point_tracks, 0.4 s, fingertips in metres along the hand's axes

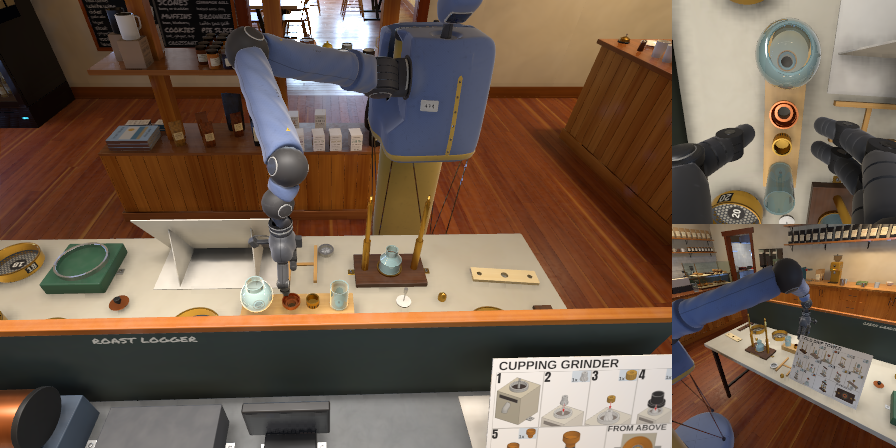R -139 149 1042, -1 75 66, -3 -66 75, 67, tips 0 -45 177, 15 44 178, -15 44 178. Base. Camera 1763, 1 -76 -65
0: (282.3, 245.5, 0.963)
1: (284.7, 287.8, 1.009)
2: (286.9, 264.4, 1.074)
3 thumb: (0.000, -0.045, 0.177)
4 index: (0.015, 0.044, 0.178)
5 middle: (-0.015, 0.044, 0.178)
base: (0.000, 0.000, 0.000)

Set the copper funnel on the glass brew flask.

0: (284.6, 262.6, 1.005)
1: (286.8, 302.8, 1.050)
2: (288.9, 279.3, 1.116)
3 thumb: (0.000, -0.046, 0.177)
